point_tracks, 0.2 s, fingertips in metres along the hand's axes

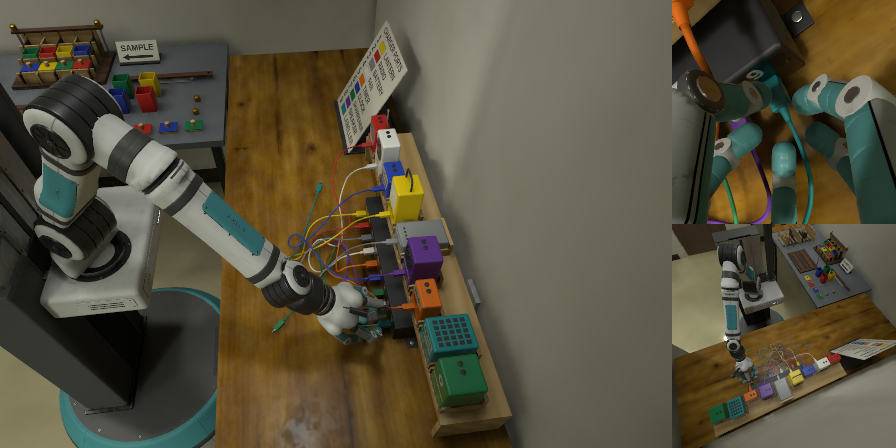R 74 207 944, 64 41 65, -75 49 44, 34, tips 0 -27 147, 22 -8 146, 14 19 146, -14 19 146, -23 -8 147. Base. Camera 906, 1 -63 -78
0: (333.5, 304.5, 0.866)
1: (380.2, 315.8, 0.932)
2: (360.2, 325.7, 0.956)
3 thumb: (0.000, -0.027, 0.147)
4 index: (0.022, -0.008, 0.146)
5 middle: (0.014, 0.019, 0.146)
6 ring: (-0.014, 0.019, 0.146)
7 little: (-0.023, -0.008, 0.147)
base: (0.000, 0.000, 0.000)

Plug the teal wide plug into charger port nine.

0: (323.8, 301.7, 0.853)
1: (372.7, 313.0, 0.918)
2: (350.9, 323.9, 0.943)
3 thumb: (0.000, -0.028, 0.146)
4 index: (0.025, -0.008, 0.146)
5 middle: (0.015, 0.021, 0.146)
6 ring: (-0.015, 0.021, 0.146)
7 little: (-0.025, -0.008, 0.146)
